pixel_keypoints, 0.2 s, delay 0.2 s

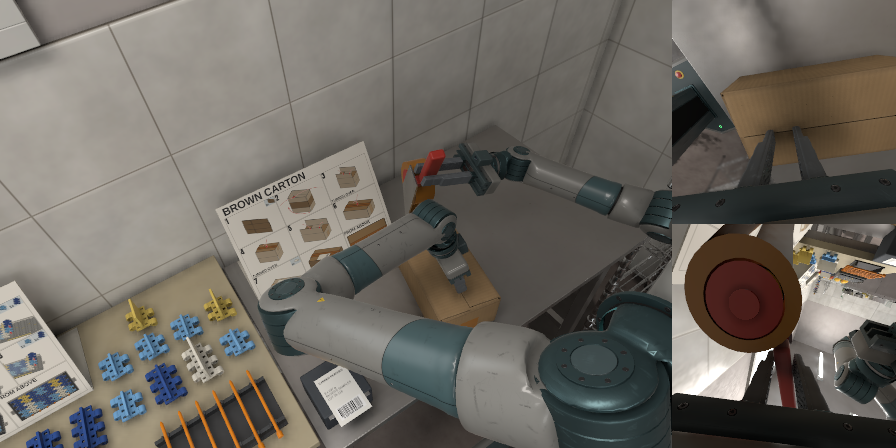R 199 -112 1077, -94 13 -32, 30 78 -55, 29. L 283 134 1113, 37 53 76, -30 -71 64, 30. Base. Camera 1077, -10 -65 -76

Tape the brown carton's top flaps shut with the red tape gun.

R642442468595446458599457473 L608548500613570502625599498 B500500500
